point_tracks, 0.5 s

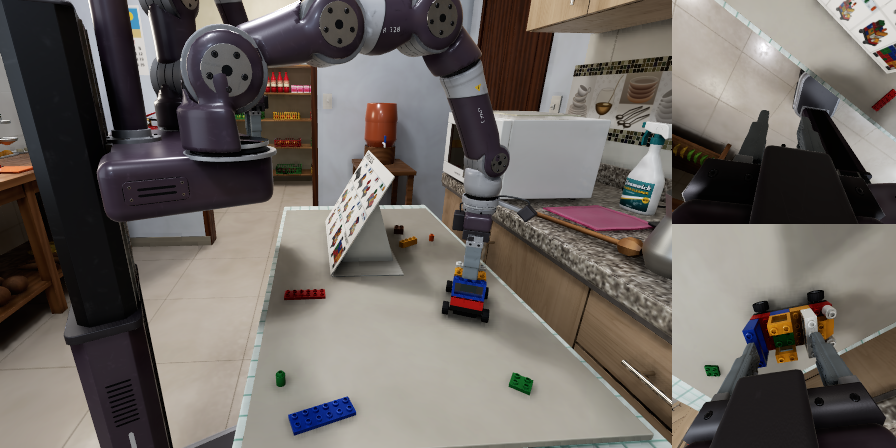R 287 87 762, 0 94 35, 36 -32 87, 72. L -247 -266 1079, -1 94 34, 48 30 -82, 40. Base. Camera 1262, 1 -94 -34
0: (477.8, 210.2, 0.720)
1: (469.1, 273.4, 0.722)
2: (470.5, 255.1, 0.802)
10: (250.0, 92.6, 1.038)
11: (256.0, 136.0, 1.055)
12: (250.2, 134.0, 1.104)
base: (0.000, 0.000, 0.000)

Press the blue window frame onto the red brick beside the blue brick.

0: (476.3, 216.7, 0.723)
1: (467.8, 279.5, 0.728)
2: (469.6, 259.8, 0.807)
10: (249.7, 92.6, 1.039)
11: (255.7, 136.0, 1.055)
12: (249.9, 134.0, 1.104)
